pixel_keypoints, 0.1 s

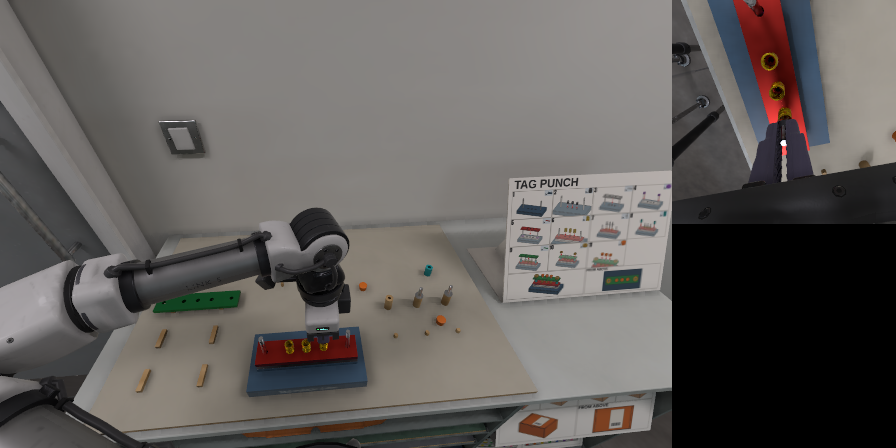R -23 195 497, 0 78 62, -8 -62 78, 7. Base. Head -5 39. Camera 1461, 0 -78 -63

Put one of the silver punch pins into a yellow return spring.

R483600507487671512486655501
